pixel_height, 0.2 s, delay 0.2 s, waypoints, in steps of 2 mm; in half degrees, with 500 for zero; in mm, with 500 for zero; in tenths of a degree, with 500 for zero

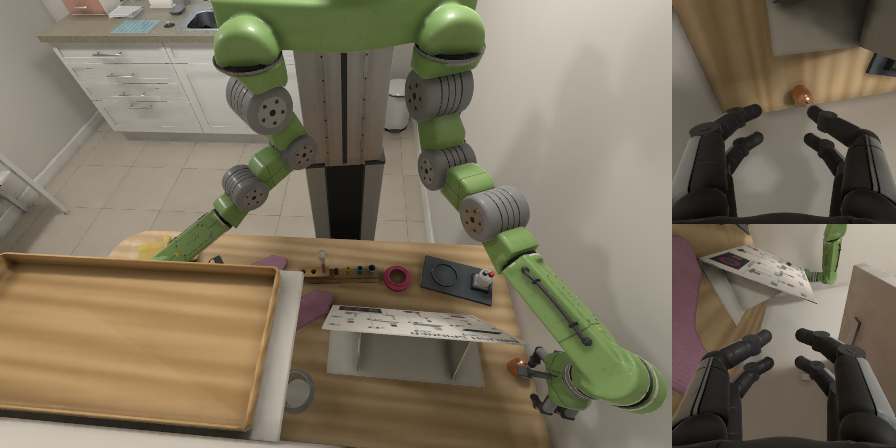R -254 717 272, 91 9 -40, 3 -99 -16, 25, tips 18 -21 146, 18 21 147, -18 21 147, -18 -21 146. L 427 739 105, 14 98 11, 21 -14 97, 50, tips 18 33 147, 18 -33 147, -18 -33 147, -18 33 146. Base. Camera 1706, -2 81 59, 100 3 0

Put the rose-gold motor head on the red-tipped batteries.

R242305495500500500499t500501500i500501500m500500500r500501500 L531363450494470501501t500500500i500500500m500500500r500500500 B500500500
